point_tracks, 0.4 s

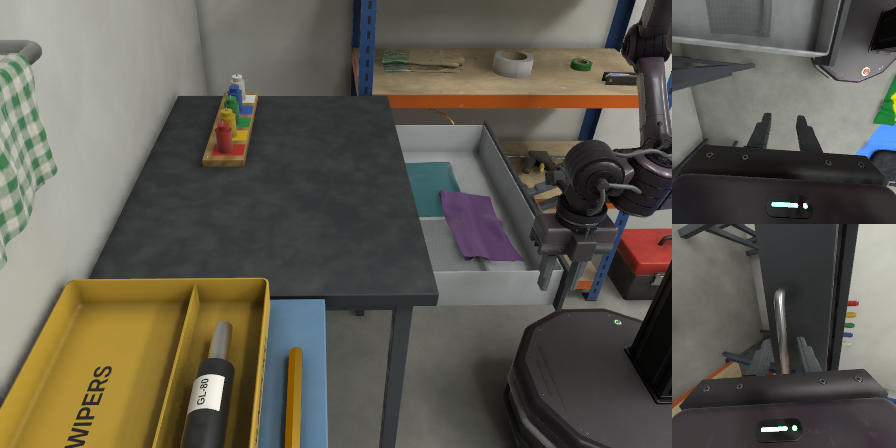R 448 -53 1297, -91 35 21, -41 -73 -55, 36. L 359 93 914, -1 81 58, 100 -1 4, 36. Base. Camera 1422, 1 -81 -58
0: (582.9, 180.8, 1.271)
1: (532.9, 208.9, 1.312)
2: (527.6, 190.6, 1.282)
10: (575.9, 219.9, 0.845)
11: (573.7, 280.1, 0.915)
12: (539.8, 280.7, 0.913)
base: (0.000, 0.000, 0.000)

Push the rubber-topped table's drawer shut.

0: (582.9, 180.9, 1.272)
1: (531.3, 203.1, 1.302)
2: (529.4, 196.5, 1.291)
10: (575.8, 220.0, 0.845)
11: (573.3, 280.2, 0.916)
12: (539.8, 280.8, 0.914)
